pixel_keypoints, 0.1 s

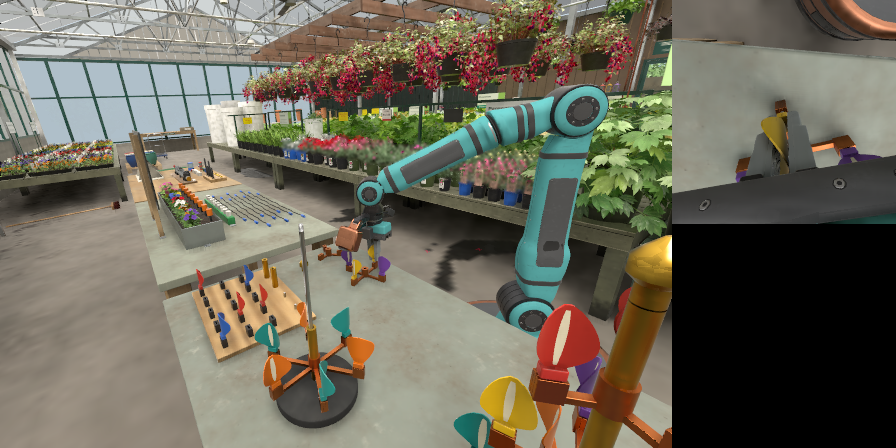R 129 108 1020, 9 94 32, 79 12 -60, 9. Base. Camera 509, -5 -94 -35

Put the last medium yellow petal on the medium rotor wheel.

R535499502535548499540550505 B500500500
